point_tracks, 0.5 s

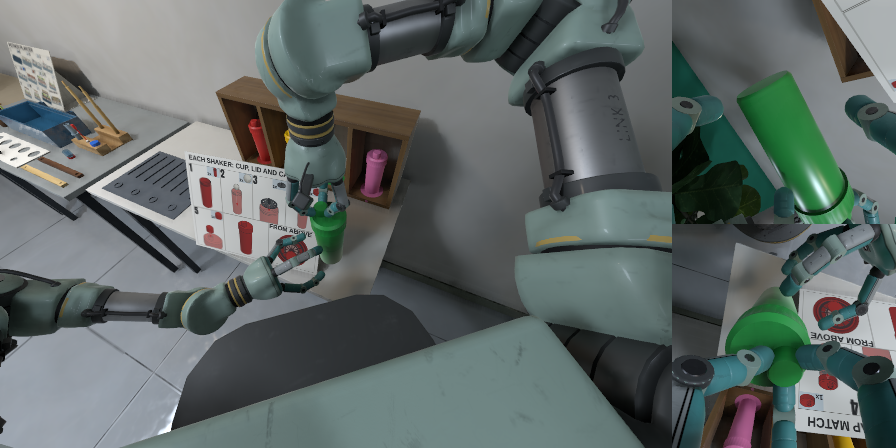R -28 -32 420, 2 59 81, -80 -47 36, 20, tips 0 -17 145, 16 9 145, -16 9 146. L -56 71 515, 85 -40 35, -53 -63 57, 100, tips 0 58 147, 50 -29 146, -50 -29 146. Base. Head -15 52. Camera 1438, 0 -61 -79
0: (313.6, 151.9, 0.323)
1: (328.5, 210.7, 0.413)
2: (311.9, 201.3, 0.427)
3: (0.000, -0.017, 0.145)
4: (0.016, 0.009, 0.145)
5: (-0.016, 0.009, 0.146)
10: (260.4, 279.4, 0.473)
11: (299.3, 236.6, 0.549)
12: (323.7, 273.7, 0.481)
13: (0.000, 0.058, 0.147)
14: (0.050, -0.029, 0.146)
15: (-0.050, -0.029, 0.146)
base: (0.000, 0.000, 0.000)
head: (-0.262, 0.909)

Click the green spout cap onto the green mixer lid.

0: (314.2, 154.3, 0.319)
1: (326.7, 208.9, 0.415)
2: (313.6, 208.0, 0.416)
3: (0.000, 0.002, 0.135)
4: (-0.008, -0.005, 0.129)
5: (0.008, -0.005, 0.129)
10: (255.6, 269.9, 0.469)
11: (302.6, 226.1, 0.478)
12: (313.7, 268.3, 0.537)
14: (0.051, -0.029, 0.146)
